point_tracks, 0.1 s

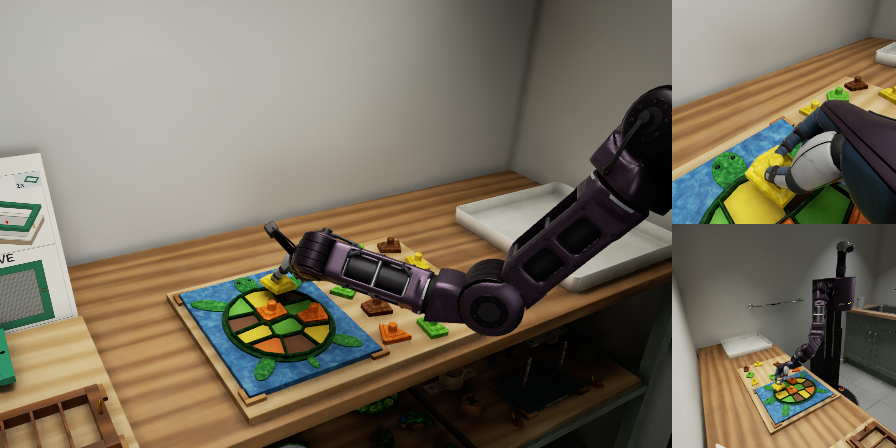R -101 89 1148, -63 50 60, 46 -38 80, 4, tips 13 28 105, 13 52 106, 6 37 58, -9 34 51, -18 34 47. Base. Camera 679, 4 -89 -45
0: (319.9, 240.4, 1.076)
1: (275.3, 275.3, 1.139)
2: (282.5, 269.4, 1.158)
3: (0.013, 0.028, 0.105)
4: (0.013, 0.052, 0.106)
5: (0.006, 0.037, 0.058)
6: (-0.009, 0.034, 0.051)
7: (-0.018, 0.034, 0.047)
base: (0.000, 0.000, 0.000)

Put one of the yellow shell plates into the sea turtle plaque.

0: (302.3, 249.3, 1.062)
1: (260.7, 282.0, 1.132)
2: (267.7, 277.2, 1.147)
3: (0.014, 0.034, 0.104)
4: (0.014, 0.046, 0.104)
6: (-0.009, 0.035, 0.051)
